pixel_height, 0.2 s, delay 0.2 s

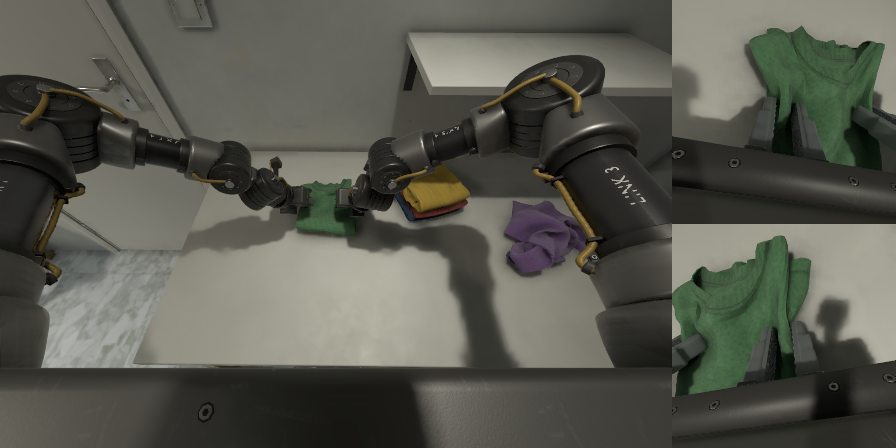R 34 552 470, -22 81 54, 98 20 9, 18. L -89 550 475, 37 78 50, 93 -29 -22, 18. Base. Head 0 54. Camera 573, 0 81 58, 100 0 0

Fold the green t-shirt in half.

R345203018500493511491 L307202019499508489491 E500500
